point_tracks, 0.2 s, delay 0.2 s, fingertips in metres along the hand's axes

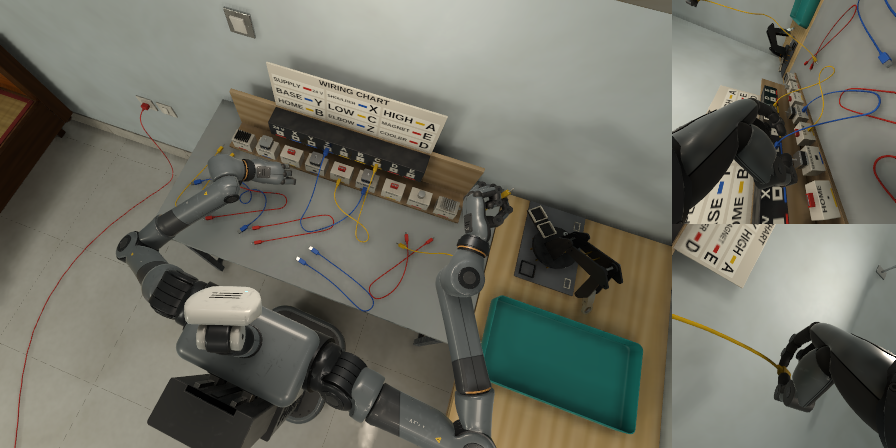R 370 -67 839, 86 -47 20, -49 -87 7, 1, tips 17 32 108, 25 54 109, 6 45 63, -14 43 56. L -173 -157 1228, 23 -18 96, -97 -12 21, 15, tips 18 -24 108, 26 -68 109, 6 -43 74, -13 -40 66. Base. Camera 2108, 0 -34 -94
0: (459.6, 218.1, 0.815)
1: (505.2, 196.9, 0.838)
2: (500.2, 188.6, 0.840)
3 thumb: (0.017, 0.032, 0.108)
4 index: (0.025, 0.054, 0.109)
5 middle: (0.006, 0.045, 0.063)
6 ring: (-0.014, 0.043, 0.056)
10: (266.8, 176.7, 1.113)
11: (276.4, 173.9, 1.231)
12: (286.7, 175.0, 1.224)
13 thumb: (0.018, -0.024, 0.108)
14 index: (0.026, -0.068, 0.109)
15 middle: (0.006, -0.043, 0.074)
16 ring: (-0.013, -0.040, 0.066)
base: (0.000, 0.000, 0.000)

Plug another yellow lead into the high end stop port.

0: (470.9, 226.3, 0.831)
1: (515.2, 205.1, 0.854)
2: (510.6, 197.4, 0.856)
3 thumb: (0.019, 0.040, 0.105)
4 index: (0.024, 0.045, 0.103)
6 ring: (-0.013, 0.042, 0.057)
10: (266.8, 176.8, 1.113)
11: (276.4, 174.0, 1.231)
12: (286.7, 175.0, 1.224)
13 thumb: (0.017, -0.024, 0.108)
